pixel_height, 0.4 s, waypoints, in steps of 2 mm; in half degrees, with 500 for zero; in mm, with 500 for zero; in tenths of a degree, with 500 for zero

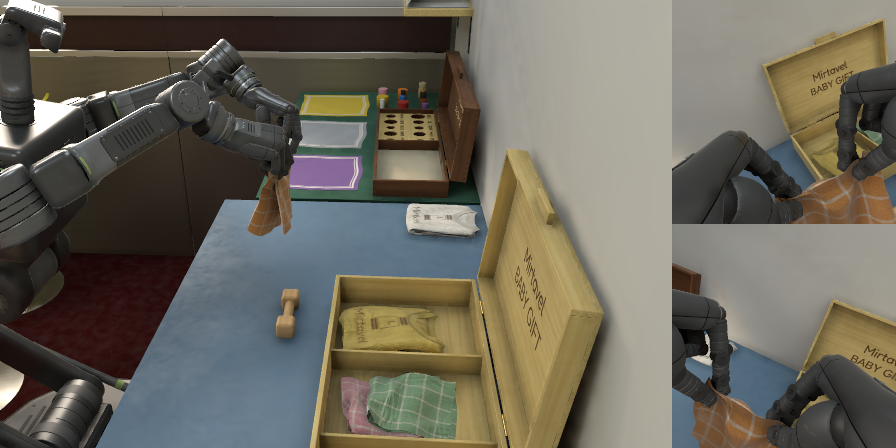R -115 473 1104, 18 91 37, 98 -20 0, 0, tips 15 35 125, 24 48 125, 6 49 125, -10 43 55, -22 42 51. L -109 474 1187, 13 91 -39, -96 21 17, 0, tips 17 -35 126, 24 -49 125, 7 -50 126, -10 -43 55, -22 -42 51. Base. Camera 1561, -1 47 88, 100 1 0

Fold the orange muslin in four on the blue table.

R275158551t503528489i496487495m499489493r499500500l500500500 L282142551500500501500t500479493i497510497m497509495r500500500l500500500 B500500500
